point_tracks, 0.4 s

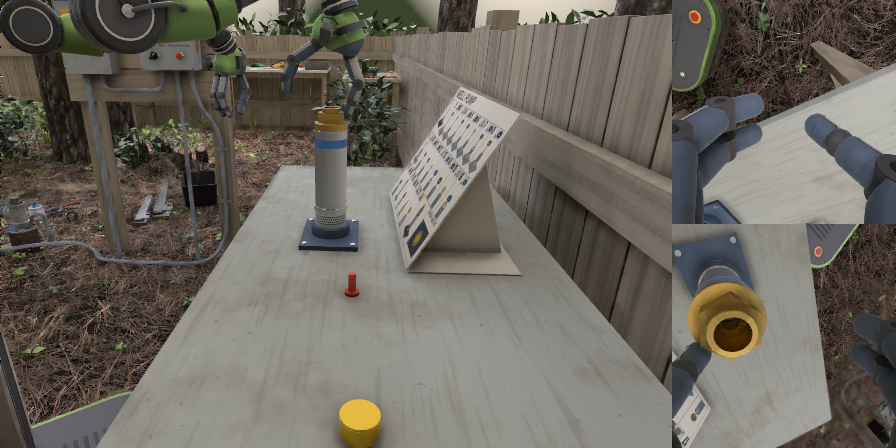R -34 -229 843, -34 84 41, -92 -39 3, 100, tips 0 -61 145, 12 56 147, -12 55 147. L -265 -295 1202, -1 93 37, 57 -30 76, 29, tips 0 24 145, 12 -23 147, -12 -23 146. Base. Camera 365, 1 -93 -37
0: (339.0, 29.4, 0.794)
1: (346.5, 109.2, 0.841)
2: (285.8, 84.1, 0.845)
3: (0.000, -0.061, 0.145)
4: (0.012, 0.056, 0.147)
5: (-0.012, 0.055, 0.147)
10: (228.7, 59.7, 1.158)
11: (239.2, 107.8, 1.221)
12: (225.2, 109.9, 1.184)
13: (0.000, 0.024, 0.145)
14: (0.012, -0.023, 0.147)
15: (-0.012, -0.023, 0.146)
base: (0.000, 0.000, 0.000)

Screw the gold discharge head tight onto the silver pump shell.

0: (334.2, 29.1, 0.766)
1: (341.7, 111.4, 0.813)
2: (280.3, 86.0, 0.817)
3: (0.000, -0.058, 0.145)
5: (-0.012, 0.056, 0.146)
10: (228.6, 59.6, 1.158)
11: (239.1, 107.7, 1.221)
12: (225.0, 109.8, 1.183)
